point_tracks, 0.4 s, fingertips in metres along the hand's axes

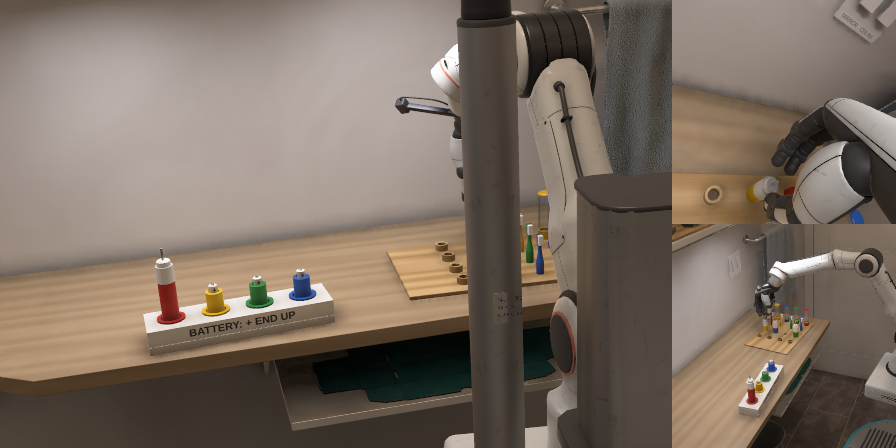R 261 -47 1789, 8 95 31, 38 -31 87, 35, tips 21 38 176, 33 94 178, 9 95 178, -14 57 94, -31 55 84. Camera 639, -8 -95 -31
0: (471.6, 135.5, 1.752)
1: (470.2, 202.1, 1.765)
2: (477.5, 193.7, 1.813)
3 thumb: (0.021, 0.038, 0.176)
4 index: (0.033, 0.094, 0.178)
5 middle: (0.009, 0.095, 0.178)
6 ring: (-0.014, 0.057, 0.094)
7 little: (-0.031, 0.055, 0.084)

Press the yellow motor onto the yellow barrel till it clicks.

0: (472.3, 153.4, 1.762)
1: (471.3, 218.9, 1.778)
2: (477.6, 211.2, 1.820)
3 thumb: (0.022, 0.042, 0.176)
4 index: (0.033, 0.090, 0.178)
5 middle: (0.009, 0.090, 0.178)
6 ring: (-0.014, 0.057, 0.093)
7 little: (-0.030, 0.055, 0.084)
